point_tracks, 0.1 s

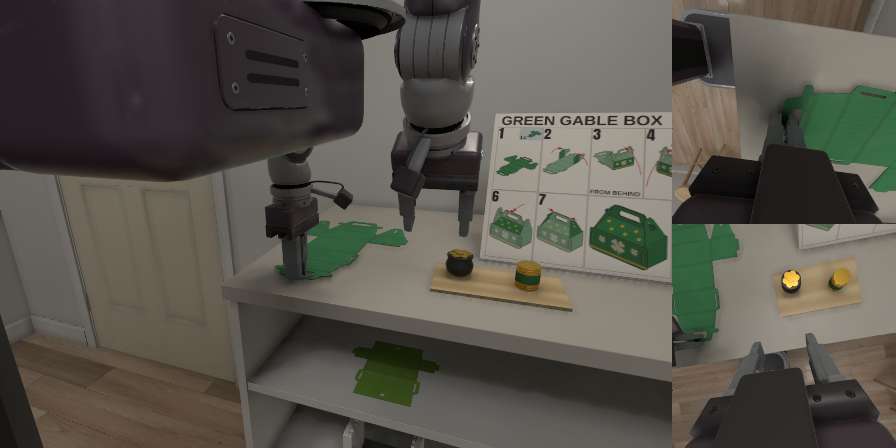R 133 -4 500, 18 71 68, 94 9 -34, 60. L -69 80 659, 2 95 30, 41 -29 87, 9. Base. Camera 290, -2 -95 -30
0: (435.3, 142.3, 0.418)
1: (405.1, 217.2, 0.514)
2: (467.0, 222.3, 0.487)
10: (291.5, 202.4, 0.622)
11: (299.4, 265.7, 0.671)
12: (291.2, 272.2, 0.646)
base: (0.000, 0.000, 0.000)

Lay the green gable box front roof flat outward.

0: (434.6, 142.1, 0.418)
1: (404.7, 217.1, 0.514)
2: (466.7, 222.1, 0.486)
10: (269.4, 202.1, 0.624)
11: (279.2, 265.9, 0.671)
12: (269.2, 271.3, 0.650)
